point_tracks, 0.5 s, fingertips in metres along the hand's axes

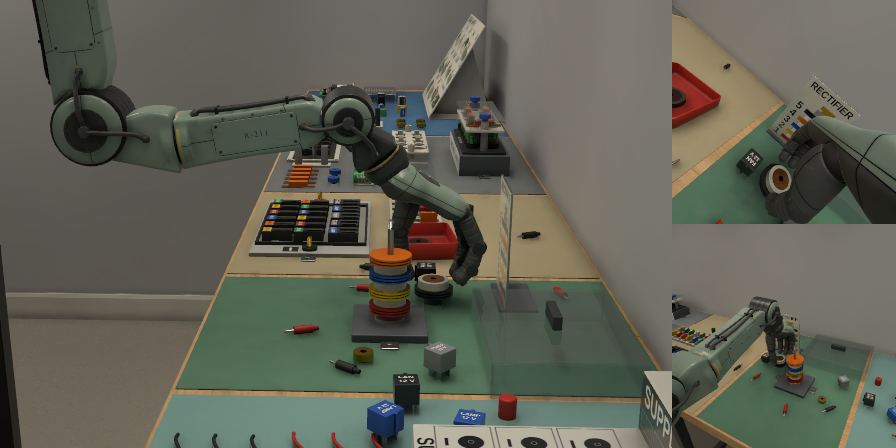R 139 64 1403, 1 96 29, 100 -3 8, 51, tips 20 21 149, 27 91 150, 5 91 150, -16 91 146. Camera 515, 0 -96 -29
0: (433.4, 187.0, 1.368)
1: (407.3, 268.6, 1.400)
2: (456.1, 266.8, 1.405)
3 thumb: (0.020, 0.021, 0.149)
4 index: (0.027, 0.091, 0.150)
5 middle: (0.005, 0.091, 0.150)
6 ring: (-0.016, 0.091, 0.146)

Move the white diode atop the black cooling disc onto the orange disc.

0: (432.5, 191.9, 1.370)
1: (408.4, 273.2, 1.402)
2: (453.5, 271.5, 1.407)
3 thumb: (0.020, 0.024, 0.148)
4 index: (0.027, 0.087, 0.150)
5 middle: (0.005, 0.089, 0.150)
6 ring: (-0.016, 0.088, 0.146)
